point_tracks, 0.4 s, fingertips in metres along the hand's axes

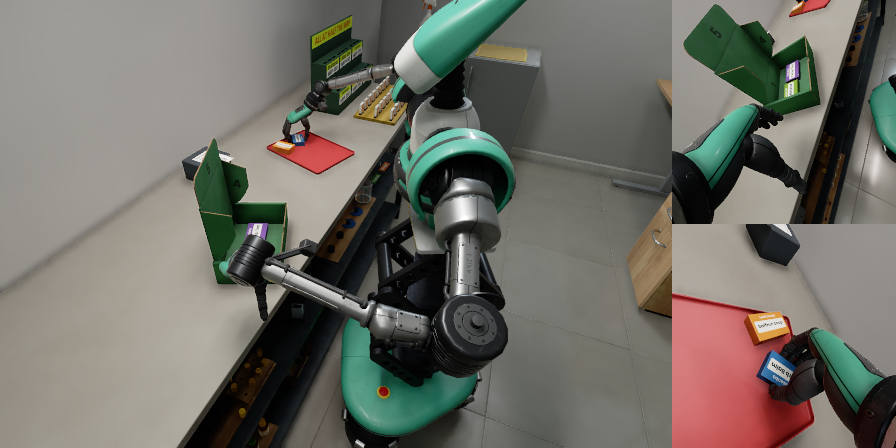R -154 -342 1554, -3 75 66, -98 12 -18, 43, tips 15 15 125, 21 73 126, 4 73 126, -12 73 122, -28 90 109. L -165 141 793, -3 77 64, 42 59 -69, 96, tips 15 12 123, 21 -106 124, 4 -106 126, -13 -107 122, -28 -104 102. Base. Camera 1594, 3 -77 -63
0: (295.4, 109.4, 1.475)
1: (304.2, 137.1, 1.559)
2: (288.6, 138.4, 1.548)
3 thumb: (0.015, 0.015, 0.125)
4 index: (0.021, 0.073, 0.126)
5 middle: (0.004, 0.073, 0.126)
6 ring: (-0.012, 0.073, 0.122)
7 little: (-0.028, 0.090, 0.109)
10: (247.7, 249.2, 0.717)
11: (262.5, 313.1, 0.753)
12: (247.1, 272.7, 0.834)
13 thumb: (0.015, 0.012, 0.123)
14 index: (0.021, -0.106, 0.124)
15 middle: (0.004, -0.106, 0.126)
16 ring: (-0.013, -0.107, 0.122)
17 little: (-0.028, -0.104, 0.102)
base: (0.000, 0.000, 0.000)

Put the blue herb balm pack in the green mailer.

0: (295.5, 109.2, 1.474)
1: (302.4, 137.1, 1.557)
2: (290.7, 138.0, 1.549)
3 thumb: (0.016, 0.024, 0.124)
4 index: (0.021, 0.071, 0.125)
5 middle: (0.004, 0.071, 0.126)
6 ring: (-0.012, 0.069, 0.122)
10: (247.8, 249.2, 0.717)
11: (262.6, 313.1, 0.753)
12: (247.1, 272.7, 0.834)
14 index: (0.021, -0.107, 0.123)
15 middle: (0.004, -0.106, 0.125)
17 little: (-0.028, -0.104, 0.103)
